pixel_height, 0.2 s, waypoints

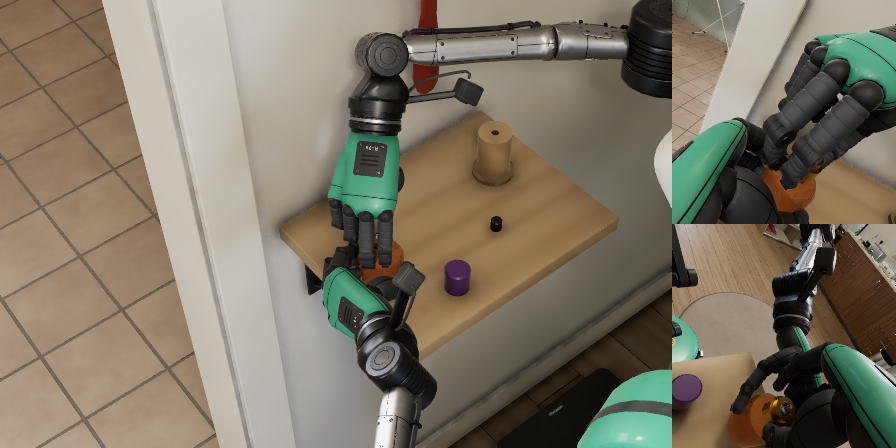R -6 999 864, -2 100 -3, -19 -4 -98, 33, tips 15 22 125, 24 70 125, 7 71 125, -10 40 66, -22 39 60. L -9 1043 873, 37 40 84, 91 2 -42, 44, tips 15 -13 124, 21 -71 125, 4 -73 125, -12 -73 122, -27 -85 109. Camera 1083, -4 74 67, 100 6 0

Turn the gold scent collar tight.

R380241085499492500498t499503499i500500499r500500499l500500500 L380262036500499498486t500470494i499517495m500509497r500505499l494503501
